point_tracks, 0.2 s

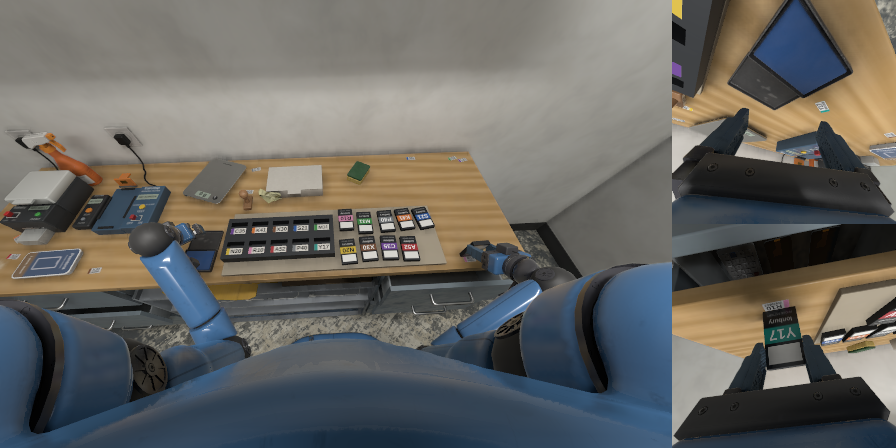R 443 77 687, -6 -23 97, -100 7 -5, 51. L -473 45 700, -32 5 95, -82 48 -30, 94. Base. Camera 690, 0 -54 -84
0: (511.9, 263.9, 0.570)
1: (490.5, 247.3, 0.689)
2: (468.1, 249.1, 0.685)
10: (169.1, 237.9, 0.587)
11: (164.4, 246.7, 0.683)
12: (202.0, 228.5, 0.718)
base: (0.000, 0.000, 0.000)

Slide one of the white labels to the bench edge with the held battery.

0: (512.6, 266.5, 0.568)
1: (490.1, 250.2, 0.687)
2: (469.8, 251.7, 0.684)
10: (169.3, 237.6, 0.587)
11: (164.6, 246.5, 0.683)
12: (202.2, 228.4, 0.718)
